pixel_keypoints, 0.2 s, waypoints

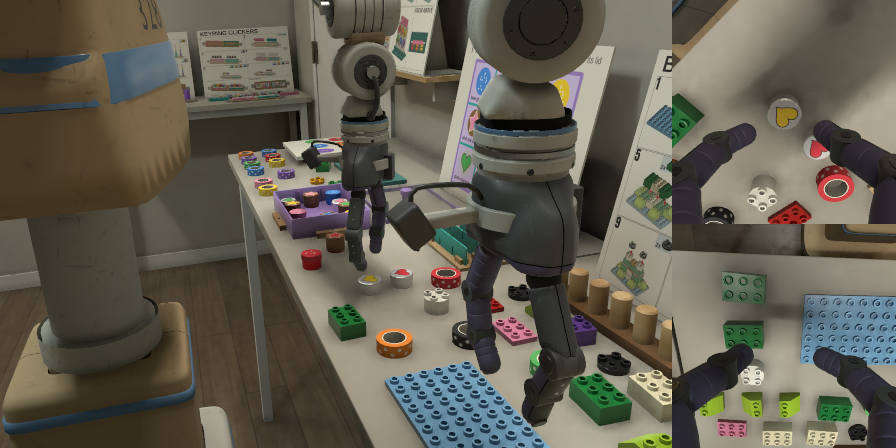R 121 106 425, 5 94 33, -26 -31 91, 43, tips 0 -30 146, 0 29 146. L 43 37 814, 5 94 33, 37 -32 87, 41, tips 0 30 146, 0 -28 147. Base. Camera 363, -5 -94 -33

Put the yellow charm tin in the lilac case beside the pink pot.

R681481501696762504651695495t500501499i500500500 L529427507539544509523571504t500501500i500499500 B500500499
